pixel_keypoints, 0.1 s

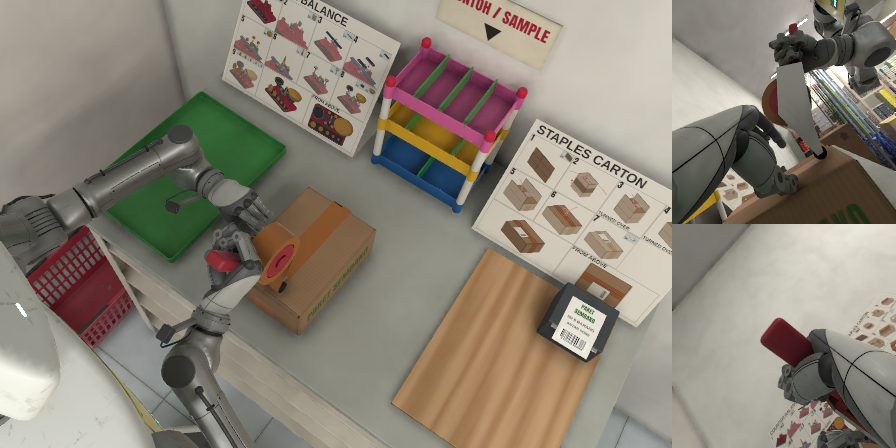R -187 -1 982, -25 -94 24, 94 -30 -19, 0, tips 23 65 114, 21 41 77, 6 37 75, -10 33 72. L -149 33 1203, 60 76 26, -50 10 86, 28, tips 14 -21 134, 16 -84 136, 7 -47 80, -11 -44 71. Base. Camera 2024, 6 -50 -86

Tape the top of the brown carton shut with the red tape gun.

R384638495363534486373529485t503513490i501513480m502511491r501512480 L389457502421526506433522498t498512500i500500500m500500500r500500500 B500500500
